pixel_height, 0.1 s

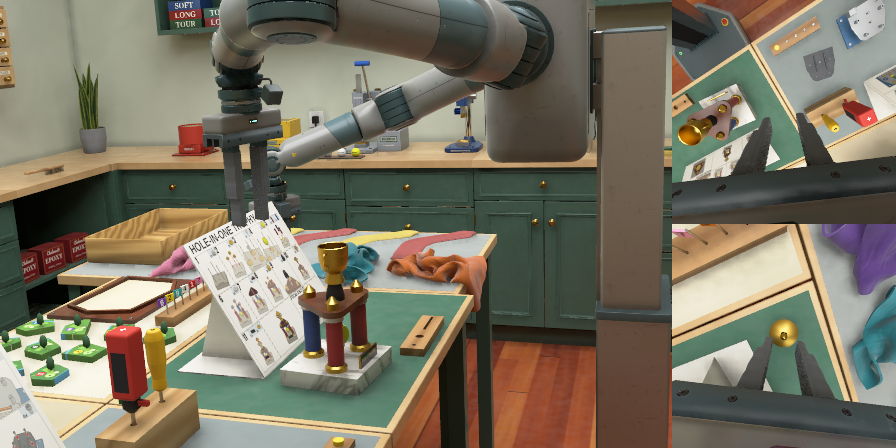R -176 552 2044, 0 100 1, 76 -1 65, 36. L -154 274 1316, 0 100 0, -65 0 -76, 39. Base. Camera 642, -1 22 98, 100 6 0

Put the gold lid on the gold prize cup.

R279264085500500500500 L249214368 B500500500
